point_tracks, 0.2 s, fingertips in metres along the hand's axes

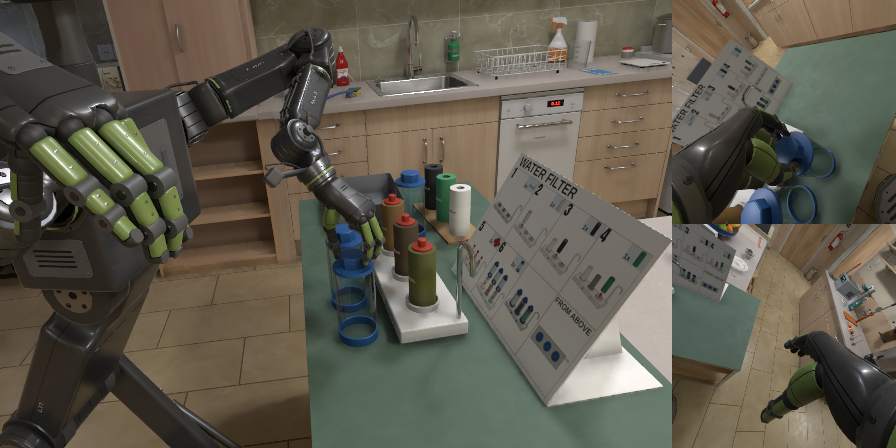R -166 4 342, 8 90 42, 98 1 -21, 96, tips 15 -12 123, 21 106 124, 4 106 125, -13 107 122, -28 104 102. L 30 55 872, 8 90 42, -88 -13 45, 39, tips 16 -19 124, 23 -73 125, 6 -73 126, -10 -43 55, -22 -42 51. Base. Camera 595, -9 -90 -42
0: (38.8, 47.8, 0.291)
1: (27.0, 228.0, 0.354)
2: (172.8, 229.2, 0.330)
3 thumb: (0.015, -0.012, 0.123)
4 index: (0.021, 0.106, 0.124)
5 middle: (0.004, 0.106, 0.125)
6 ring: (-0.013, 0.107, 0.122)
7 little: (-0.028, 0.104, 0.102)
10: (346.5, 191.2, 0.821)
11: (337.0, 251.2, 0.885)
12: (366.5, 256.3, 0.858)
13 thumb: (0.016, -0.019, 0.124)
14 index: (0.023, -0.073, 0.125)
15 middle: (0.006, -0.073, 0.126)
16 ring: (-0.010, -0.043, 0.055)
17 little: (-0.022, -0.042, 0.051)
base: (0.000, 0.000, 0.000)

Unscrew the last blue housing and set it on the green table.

0: (38.8, 47.6, 0.291)
1: (26.9, 227.9, 0.354)
2: (172.7, 229.0, 0.330)
10: (346.8, 192.0, 0.822)
11: (340.9, 252.6, 0.883)
12: (362.8, 256.4, 0.863)
13 thumb: (0.016, -0.034, 0.121)
14 index: (0.022, -0.065, 0.123)
15 middle: (0.006, -0.066, 0.124)
17 little: (-0.021, -0.041, 0.051)
